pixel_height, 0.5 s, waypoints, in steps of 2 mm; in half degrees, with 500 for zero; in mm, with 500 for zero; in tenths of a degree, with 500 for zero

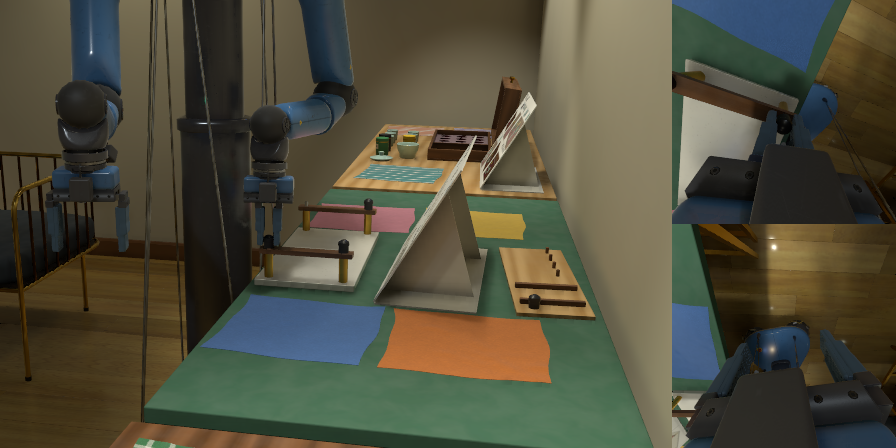R -391 375 1267, 0 100 0, -100 0 -5, 94. L -125 443 1546, 0 99 -11, -100 0 0, 21. Base. Camera 1338, 0 26 97, 100 -2 0

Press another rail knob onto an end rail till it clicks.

R089242481500500500500 L268239445501500500479 B500500500
